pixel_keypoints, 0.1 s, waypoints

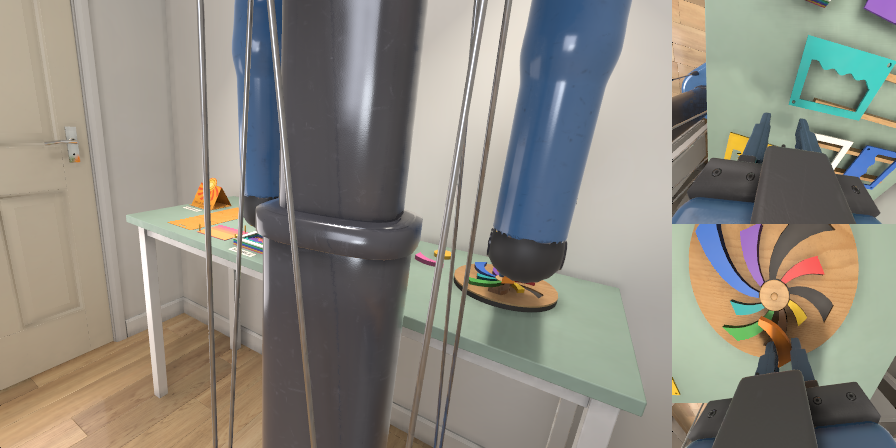R 397 109 821, -7 96 28, 92 17 -35, 21. L -21 35 988, -6 96 28, 47 -22 86, 37. Base. Camera 379, 6 -96 -28

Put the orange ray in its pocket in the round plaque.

R700495512681569504696570520 L494453499496513500486521500 B500500500
